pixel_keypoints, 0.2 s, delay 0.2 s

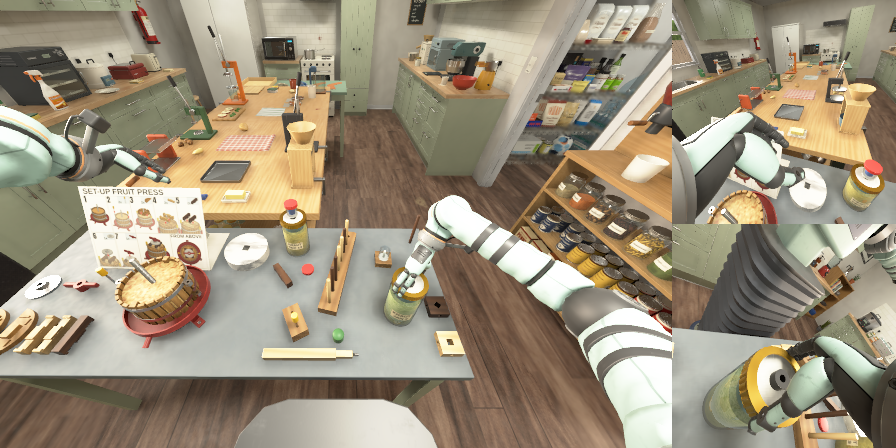R 198 154 594, -1 73 69, -77 43 -47, 81, tips 14 -11 103, 18 91 103, 3 89 105. L -355 -101 455, 49 27 83, 64 53 -55, 21, tips 13 -16 104, 13 -62 106, 5 -37 62. Base. Head 0 42. Camera 699, 0 -73 -69

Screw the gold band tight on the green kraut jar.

R584544505589585470556588541t499514503i499486504m500493501 L240373500328432496324417504t500500500i500500500m500500500 B500500500 E499500
